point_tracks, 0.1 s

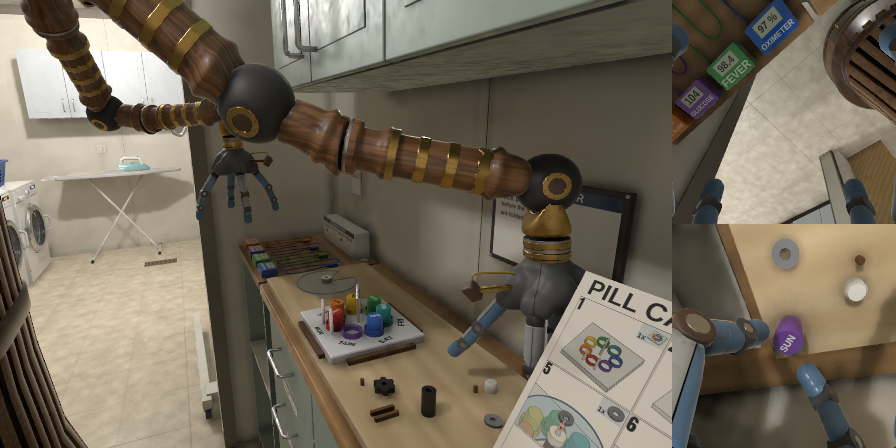R 305 224 596, 7 99 15, 63 -16 76, 43, tips 0 -31 179, 137 0 165, 0 31 178, -146 0 158. L -286 -42 1204, 3 97 25, 43 22 -88, 195, tips 0 110 179, 110 0 179, 0 -110 179, -110 0 179. Base. Camera 457, -3 -97 -25
0: (545.1, 298.2, 0.578)
1: (539.0, 387.4, 0.572)
2: (549.3, 367.8, 0.620)
3: (0.000, -0.031, 0.179)
4: (0.137, 0.000, 0.165)
5: (0.000, 0.031, 0.178)
6: (-0.146, 0.000, 0.158)
10: (234.1, 168.0, 1.173)
11: (246.6, 216.3, 1.109)
12: (230.3, 202.5, 1.298)
13: (0.000, 0.110, 0.179)
14: (0.110, 0.000, 0.179)
15: (0.000, -0.110, 0.179)
16: (-0.110, 0.000, 0.179)
base: (0.000, 0.000, 0.000)

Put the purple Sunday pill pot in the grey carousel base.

0: (543.6, 308.2, 0.583)
1: (537.8, 396.2, 0.578)
2: (547.7, 376.9, 0.624)
3: (0.000, -0.029, 0.179)
4: (0.146, 0.000, 0.158)
5: (0.000, 0.029, 0.178)
10: (234.2, 168.0, 1.173)
11: (246.7, 216.3, 1.109)
12: (230.3, 202.5, 1.298)
